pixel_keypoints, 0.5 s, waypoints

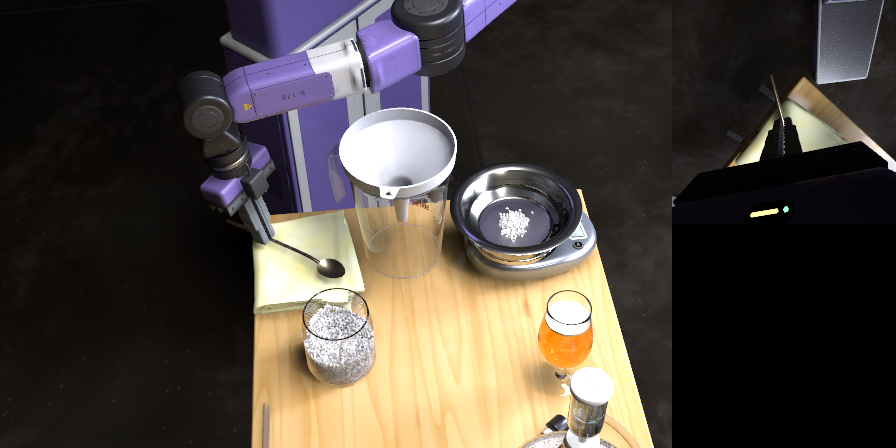R -115 14 1620, 27 69 67, 57 -67 47, 5. Camera 1217, -8 -68 -73

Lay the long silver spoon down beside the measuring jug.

R402435504424523504431511503
